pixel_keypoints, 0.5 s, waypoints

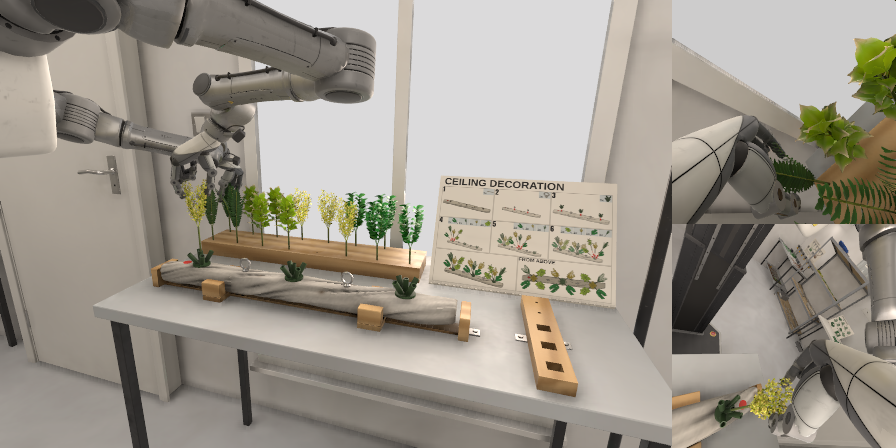R -344 -77 955, -9 86 50, -94 10 -34, 25, tips 14 20 134, 16 76 135, 7 48 72, -11 45 64. L -360 -93 1321, -26 90 36, -34 26 -90, 35, tips 13 -16 134, 16 -88 135, 7 -47 80, -11 -43 71. Base. Camera 397, 0 -96 -27

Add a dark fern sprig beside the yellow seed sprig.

R353381501365451498352453503t498504499i501495499m500500501r500500500 L398407501389460504396456497t500496500i500505500m500500499r500499499 B500500500
